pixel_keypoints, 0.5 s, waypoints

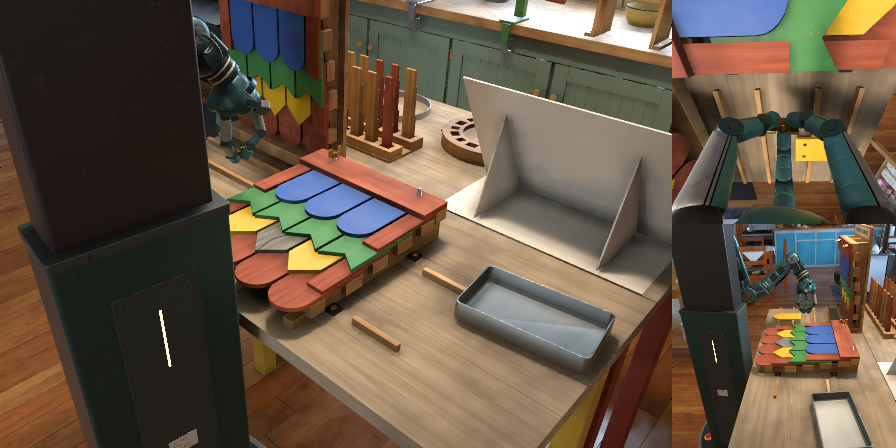R -195 -140 1210, -1 85 53, -97 13 -22, 12, tips 0 -14 152, 11 6 152, -14 8 152. Base. Camera 633, 1 -85 -53

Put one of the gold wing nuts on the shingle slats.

R391368543400447540391448542t500509496i490494495m512493493 B500500500
